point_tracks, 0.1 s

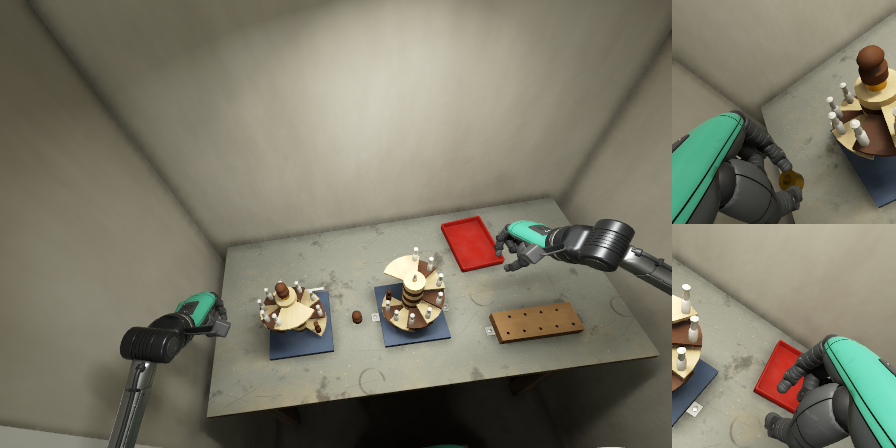R 365 76 718, -6 63 78, -21 -77 60, 11, tips 15 28 124, 16 66 126, 6 43 74, -10 40 66, -21 39 60. L -251 219 730, 17 59 79, 11 78 -62, 7, tips 15 -31 124, 16 -61 125, 7 -44 63, -10 -41 57, -22 -41 52. Base. Camera 1741, -12 -61 -79
0: (532.2, 223.5, 0.625)
1: (506.9, 264.2, 0.709)
2: (499.5, 252.2, 0.728)
3: (0.015, 0.028, 0.124)
4: (0.016, 0.066, 0.126)
5: (0.006, 0.043, 0.074)
6: (-0.010, 0.040, 0.066)
7: (-0.021, 0.039, 0.060)
10: (193.6, 299.8, 0.635)
11: (220.6, 328.1, 0.722)
12: (221.8, 316.5, 0.738)
13: (0.015, -0.031, 0.124)
14: (0.016, -0.061, 0.125)
15: (0.007, -0.044, 0.063)
16: (-0.010, -0.041, 0.057)
17: (-0.022, -0.041, 0.052)
base: (0.000, 0.000, 0.000)

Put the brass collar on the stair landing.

0: (557.4, 233.3, 0.630)
1: (527.8, 272.6, 0.714)
2: (520.5, 260.3, 0.733)
4: (0.016, 0.065, 0.126)
5: (0.006, 0.044, 0.073)
7: (-0.021, 0.039, 0.059)
10: (205.1, 285.9, 0.608)
11: (231.7, 315.7, 0.696)
12: (232.5, 306.8, 0.708)
13: (0.016, -0.043, 0.120)
14: (0.018, -0.048, 0.121)
15: (0.007, -0.045, 0.063)
16: (-0.011, -0.042, 0.056)
17: (-0.021, -0.041, 0.051)
